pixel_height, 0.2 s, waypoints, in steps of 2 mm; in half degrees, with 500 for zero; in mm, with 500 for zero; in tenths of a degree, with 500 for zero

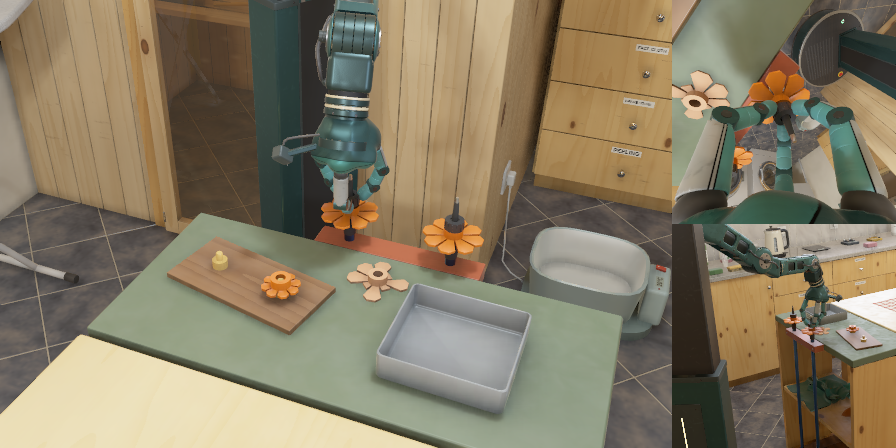R 25 617 968, 7 96 28, 22 -29 93, 21, tips 0 -18 152, 17 10 152, -16 9 152. Base. Camera 1576, 0 57 82, 100 -1 0

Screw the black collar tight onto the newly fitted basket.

R349194480500533500485t500515493i480488488m519489488 B500500500
